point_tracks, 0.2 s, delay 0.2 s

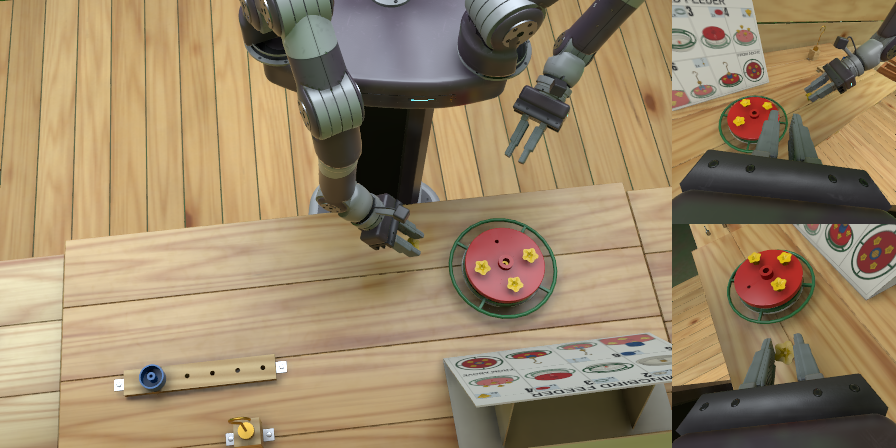R 154 38 1613, 69 44 58, -22 89 -40, 28. L 346 -134 1552, -47 88 10, -84 -48 25, 18. Base. Camera 1589, -2 -41 -91
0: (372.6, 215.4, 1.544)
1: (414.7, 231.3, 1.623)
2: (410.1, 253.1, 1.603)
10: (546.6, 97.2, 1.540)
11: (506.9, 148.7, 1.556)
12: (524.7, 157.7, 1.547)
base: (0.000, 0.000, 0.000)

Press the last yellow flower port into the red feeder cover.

0: (424.7, 218.1, 1.548)
1: (461.8, 228.7, 1.631)
2: (463.1, 237.8, 1.623)
10: (546.7, 97.2, 1.540)
11: (506.9, 148.7, 1.556)
12: (524.7, 157.7, 1.547)
